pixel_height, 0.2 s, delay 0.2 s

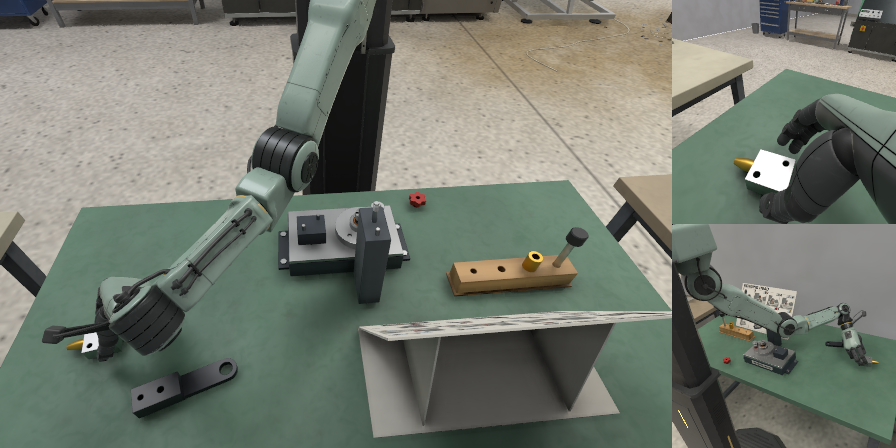R -405 635 320, -50 85 -15, -30 0 95, 68, tips 19 13 149, 31 100 150, 8 100 150, -13 48 80. Base. Camera 677, 1 73 68, 100 -2 0

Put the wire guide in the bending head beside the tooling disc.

R103336024499501500499t500500500i500500500m500499500 B500500500
